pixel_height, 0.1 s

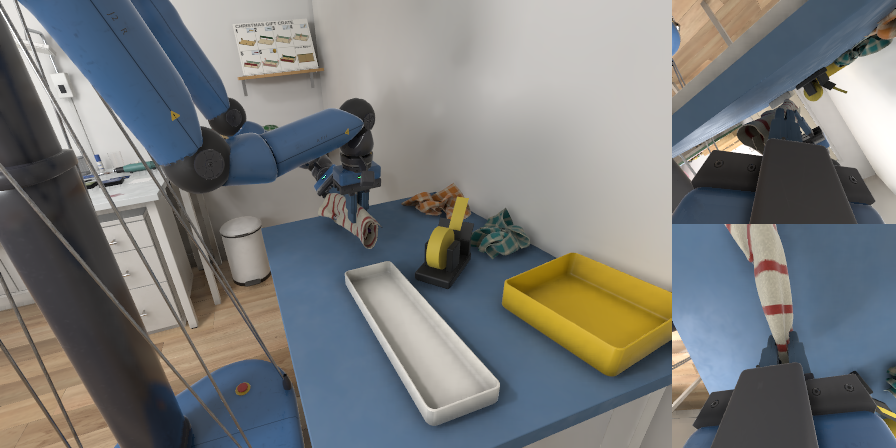R 18 320 724, -5 99 13, 93 0 36, 16. L -13 350 891, 34 34 -87, 73 -68 2, 2. Base. Camera 397, -4 42 91, 100 10 0

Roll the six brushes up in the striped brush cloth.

R356215074500500500492 L342201047504503494498 B500500500
